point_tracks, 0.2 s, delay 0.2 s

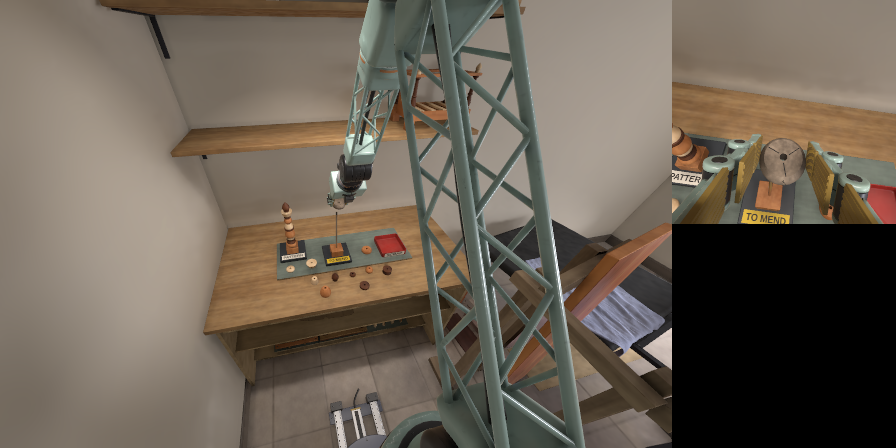R 14 -103 1028, -13 20 97, 98 -13 16, 56. Base. Camera 934, 0 -78 -63
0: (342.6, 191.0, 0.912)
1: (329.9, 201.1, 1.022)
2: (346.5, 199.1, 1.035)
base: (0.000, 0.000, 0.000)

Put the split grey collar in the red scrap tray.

0: (360.0, 193.6, 0.933)
1: (347.5, 202.6, 1.047)
2: (362.8, 201.6, 1.054)
